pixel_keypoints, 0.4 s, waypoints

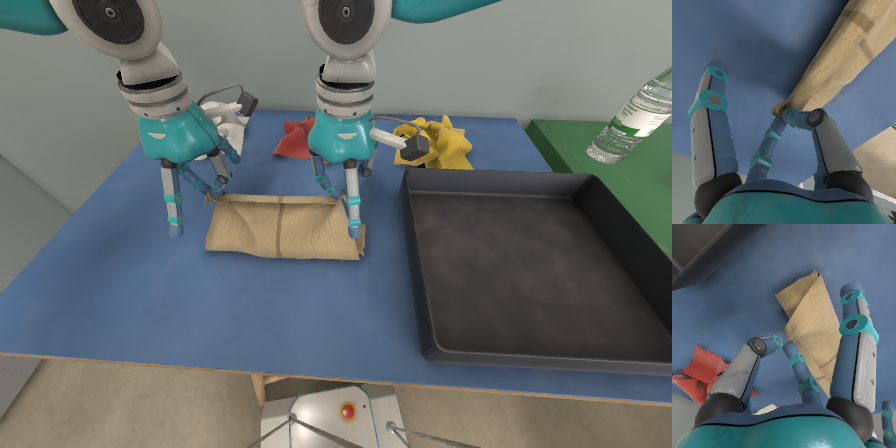R 9 -49 375, 0 62 78, -98 14 -12, 0, tips 0 -5 124, 76 0 122, 0 7 125, -76 0 122. L -186 -51 378, 0 62 79, 97 20 -16, 0, tips 0 7 122, 75 0 122, 0 -4 124, -80 0 120. Base. Head -9 52. Camera 343, 0 -62 -79

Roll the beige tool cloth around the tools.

R508332510512447508499450507t500517489i499500500m500476484r500500500 L335332510381449507369445508t500487492i500500500m500522484r497500497 B499500500
